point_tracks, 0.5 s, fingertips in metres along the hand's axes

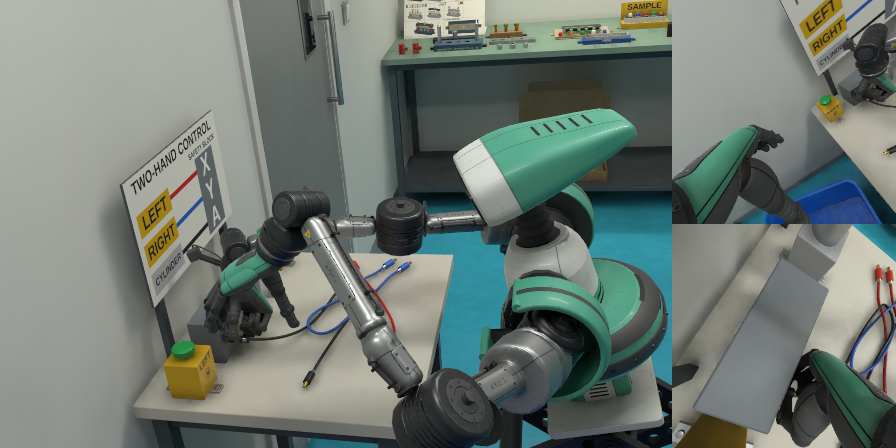R -200 248 1523, -16 98 -10, 38 16 91, 0, tips 14 37 104, 18 59 108, 6 45 62, -10 43 56, -22 41 51. L -122 145 1141, 11 89 43, 96 1 -26, 96, tips 15 12 123, 21 -106 124, 4 -106 125, -13 -107 122, -28 -104 102. Base. Camera 892, -12 -89 -43
0: (246.8, 286.5, 1.536)
1: (234.3, 344.8, 1.514)
2: (239.2, 344.9, 1.532)
3 thumb: (0.014, 0.037, 0.104)
4 index: (0.018, 0.059, 0.108)
5 middle: (0.006, 0.045, 0.062)
6 ring: (-0.010, 0.043, 0.056)
7 little: (-0.022, 0.041, 0.051)
10: (241.9, 249.1, 1.089)
11: (291.1, 319.6, 1.126)
12: (219.9, 316.7, 1.156)
13 thumb: (0.015, 0.012, 0.123)
14 index: (0.021, -0.106, 0.124)
15 middle: (0.004, -0.106, 0.125)
16 ring: (-0.013, -0.107, 0.122)
17 little: (-0.028, -0.104, 0.102)
base: (0.000, 0.000, 0.000)

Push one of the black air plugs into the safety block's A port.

0: (245.1, 286.1, 1.538)
1: (232.4, 344.2, 1.517)
2: (237.3, 344.3, 1.535)
3 thumb: (0.021, 0.060, 0.089)
4 index: (0.025, 0.034, 0.089)
5 middle: (0.006, 0.044, 0.063)
6 ring: (-0.010, 0.042, 0.056)
7 little: (-0.021, 0.041, 0.051)
10: (240.1, 250.0, 1.090)
11: (289.5, 320.3, 1.127)
12: (218.5, 317.5, 1.157)
